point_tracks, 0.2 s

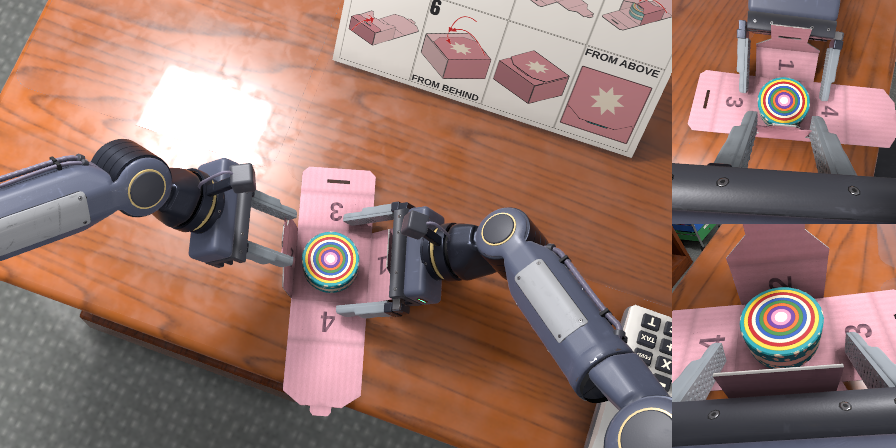R 20 51 1331, -82 12 56, 8 -95 31, 110. L -63 14 1245, 67 28 68, -6 94 -32, 47. Base. Camera 1294, 0 -32 -95
0: (433.3, 253.3, 1.264)
1: (346.8, 313.0, 1.311)
2: (354.1, 214.7, 1.351)
10: (204.6, 205.7, 1.163)
11: (279.1, 262.5, 1.234)
12: (283.6, 208.5, 1.256)
base: (0.000, 0.000, 0.000)

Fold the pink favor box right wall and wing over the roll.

0: (433.1, 254.2, 1.267)
1: (347.3, 314.1, 1.315)
2: (354.7, 216.2, 1.356)
10: (234.9, 205.3, 1.155)
11: (295.0, 263.4, 1.238)
12: (299.3, 211.8, 1.259)
